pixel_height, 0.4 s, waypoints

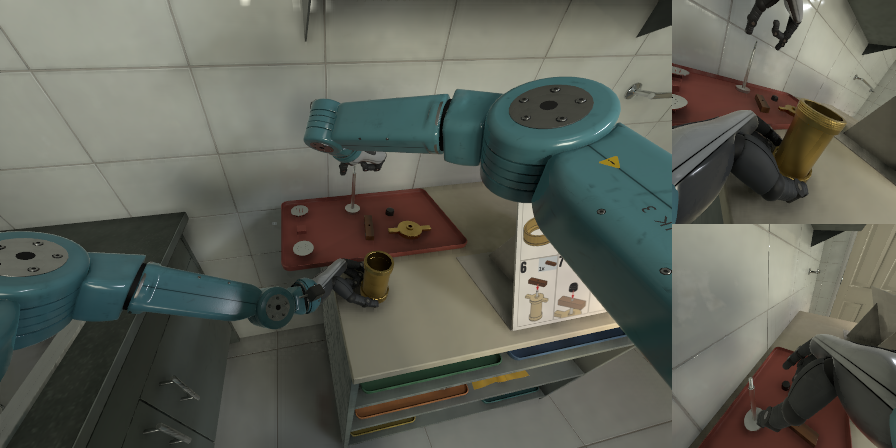R 62 287 555, -11 82 56, 98 -1 21, 48, tips 15 3 124, 15 89 126, 6 44 75. L 78 443 315, 90 42 -7, -9 1 -100, 37, tips 15 -10 125, 14 -77 125, 6 -45 62. Base. Head -10 40. Camera 456, 0 64 77, 100 0 0

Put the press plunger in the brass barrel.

R358170159500499501474t500517500i500481500m500500500 L371286012500500500485t501467493i504532491m500500500
